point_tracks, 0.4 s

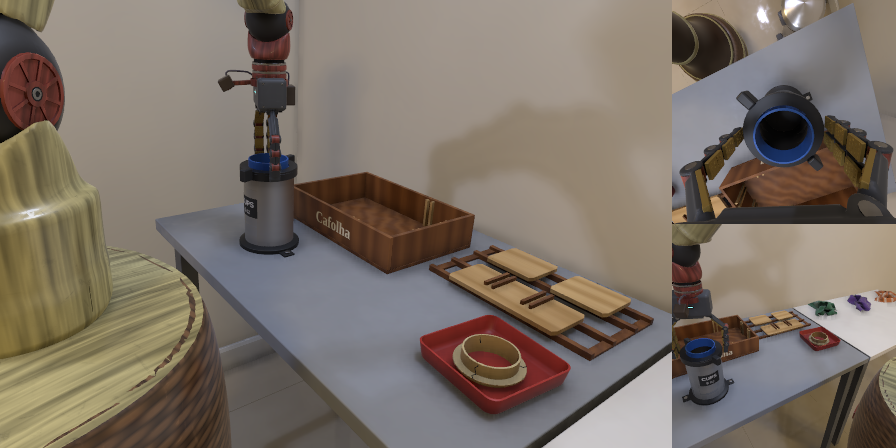R -131 -109 1021, -4 93 37, -25 -37 89, 121. Camera 448, 4 -93 -38
0: (268.5, 107.2, 0.976)
1: (274.2, 178.7, 0.958)
2: (264.4, 159.0, 1.084)

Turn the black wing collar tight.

0: (267.3, 106.2, 0.974)
1: (272.8, 178.8, 0.951)
2: (263.5, 157.4, 1.087)
